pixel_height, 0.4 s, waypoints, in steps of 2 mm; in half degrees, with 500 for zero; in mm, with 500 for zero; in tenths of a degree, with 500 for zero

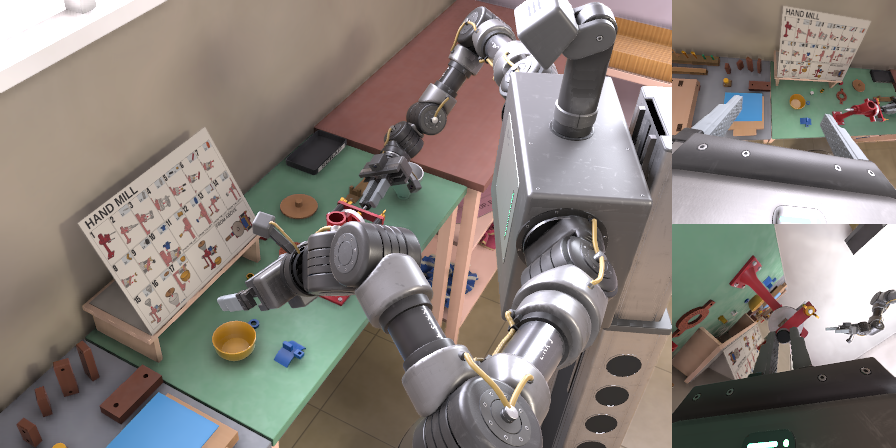R 77 1077 1327, -42 17 -89, 75 -50 -45, 18. L -113 791 791, -55 66 51, 68 0 73, 110. Base. Camera 1908, 0 65 76, 100 0 0

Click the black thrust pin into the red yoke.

R367202415499501500490 B500500500
